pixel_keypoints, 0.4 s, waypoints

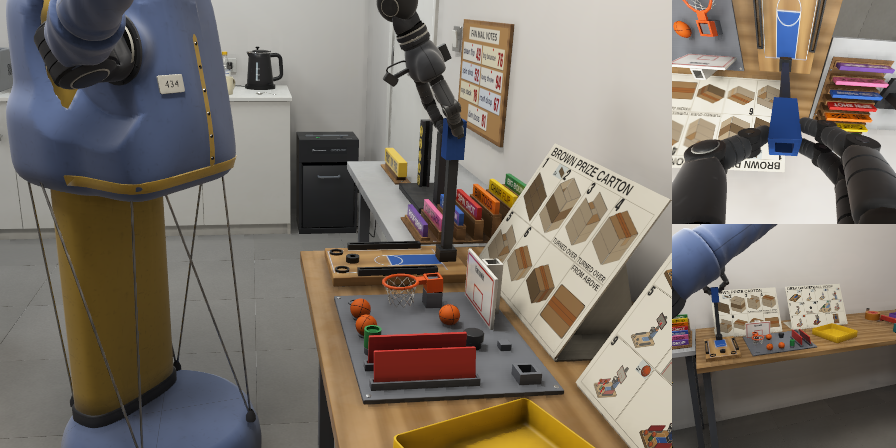R 231 -195 1382, 45 83 34, -12 -32 94, 32, tips 0 -27 175, 15 27 177, -15 27 177. Base. Camera 534, 2 -95 -31

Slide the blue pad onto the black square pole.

R587370529612450534608442523t500520493i500483495m500483495 B500500500
